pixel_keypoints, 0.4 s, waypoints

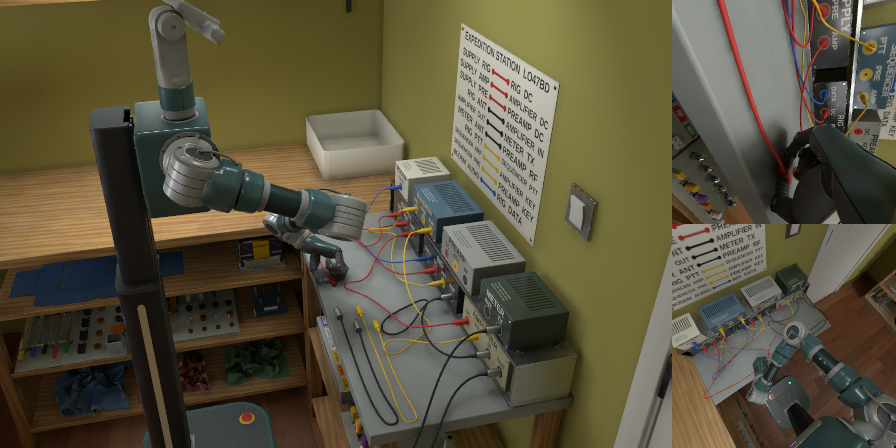R -7 160 1754, 23 96 -18, 95 -18 26, 1, tips 18 35 106, 21 59 107, 6 43 72, -10 41 64, -21 39 58. Base. Camera 1031, -1 -86 -51

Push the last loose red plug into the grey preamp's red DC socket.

R486520497494586498499584497t502521487i502479486m500500495r500500496l501501497 B500500500
